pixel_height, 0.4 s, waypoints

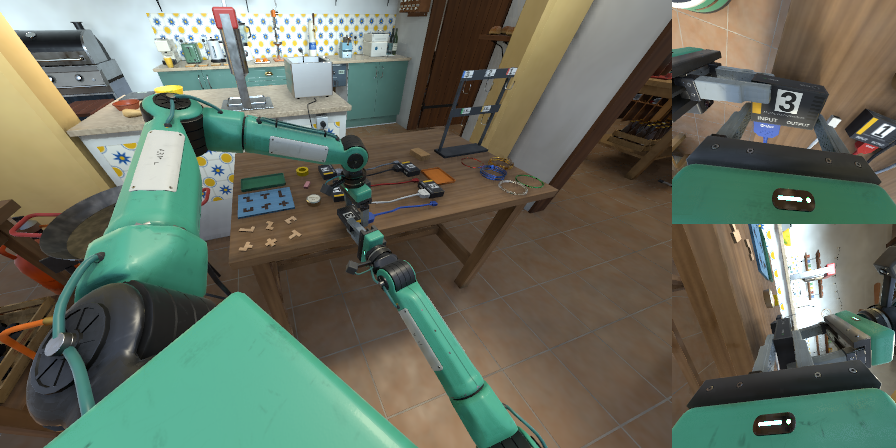R 47 467 502, -48 -1 88, 1 -100 0, 26. L 65 455 547, 12 99 6, -43 0 90, 90. Camera 517, 0 67 74, 100 0 0

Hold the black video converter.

R350225050499500500474 L356213061500500500514
